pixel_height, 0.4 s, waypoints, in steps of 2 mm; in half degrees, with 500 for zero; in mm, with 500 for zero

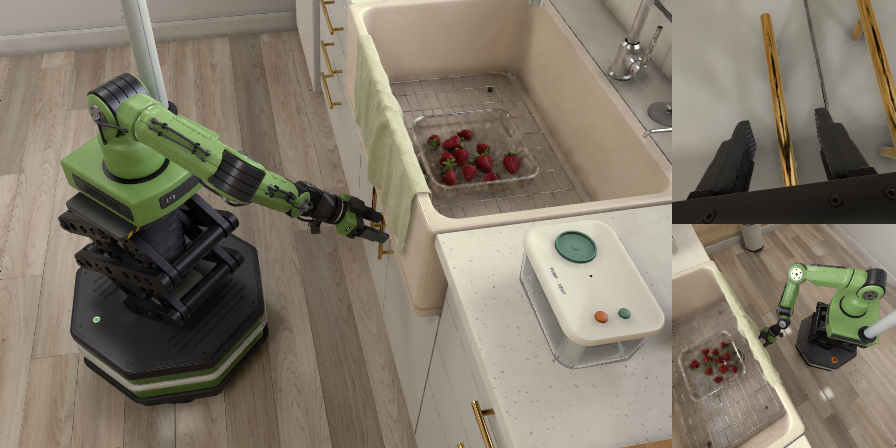R 117 1225 1095, 81 57 12, -15 0 99, 56. Camera 1779, 1 74 67, 100 -1 0

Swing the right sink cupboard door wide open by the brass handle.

R381228275500500500444
